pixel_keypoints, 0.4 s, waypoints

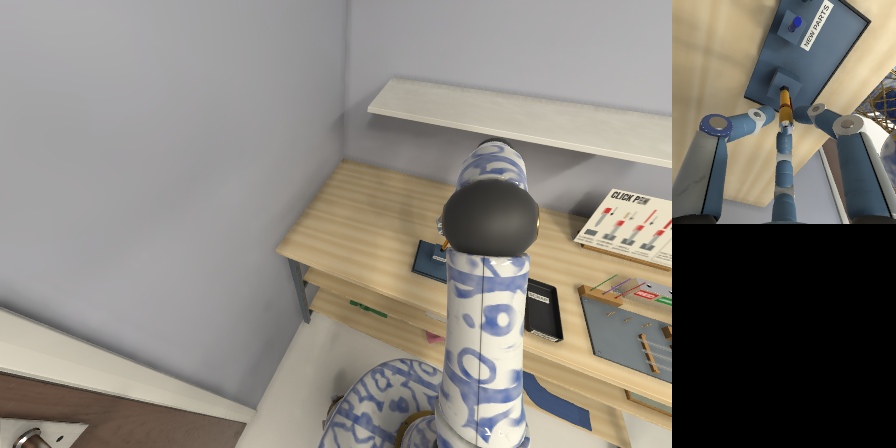R 339 21 711, 0 67 74, -44 66 -60, 22, tips 0 -19 146, 17 10 147, -16 10 146. Base. Camera 695, 0 -67 -74

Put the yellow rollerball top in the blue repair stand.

R630465500615504496614516504t500505500i496498500m504497500 B500500500
